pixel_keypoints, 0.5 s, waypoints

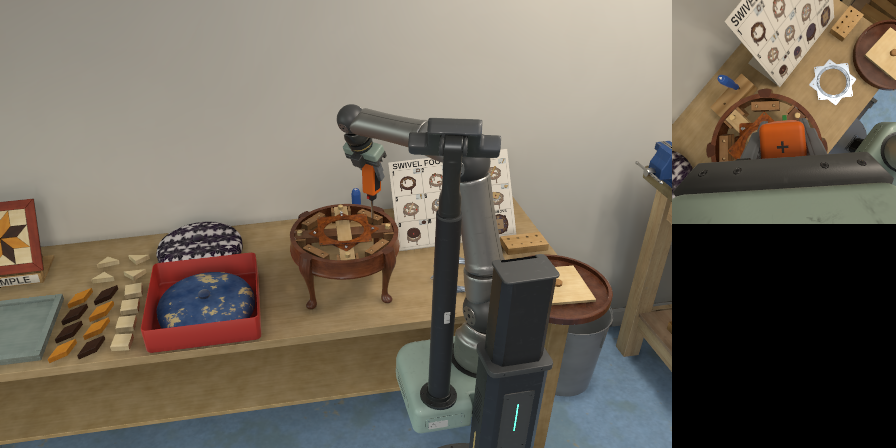R 108 -145 1809, 30 58 75, 78 30 -55, 42. Base. Camera 1224, -5 -84 -53

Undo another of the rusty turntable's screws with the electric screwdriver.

R525386502528424500543431503
